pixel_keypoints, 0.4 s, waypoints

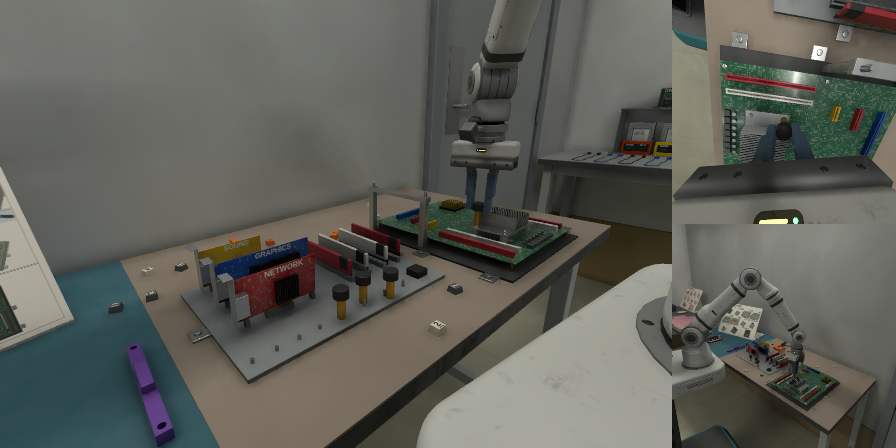R 282 -40 674, 3 95 31, -79 -17 58, 22. Base. Camera 268, -3 -95 -32

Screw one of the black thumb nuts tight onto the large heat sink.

R648378502644474494638466508 B500500500
